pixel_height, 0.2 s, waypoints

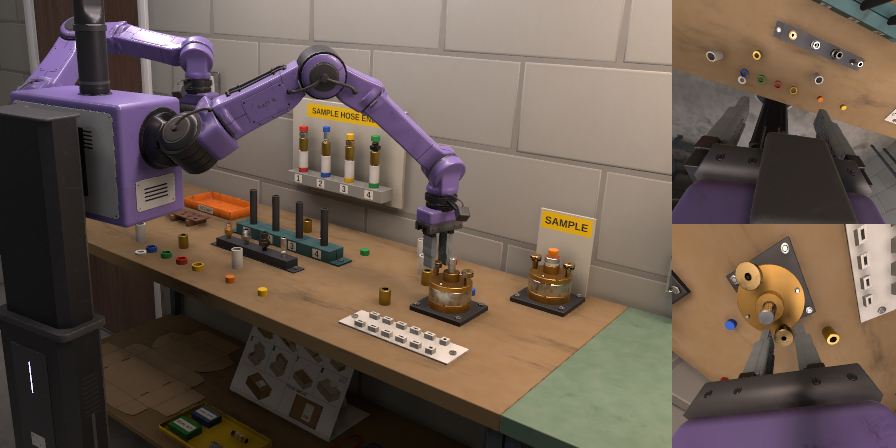R 234 538 1472, 0 100 0, -84 0 -55, 31. L -333 339 1757, 0 100 0, 85 0 -53, 94. Base. Camera 646, 1 30 95, 100 -2 0

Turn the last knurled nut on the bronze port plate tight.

R436259108500420500500 L199140307 B500500500
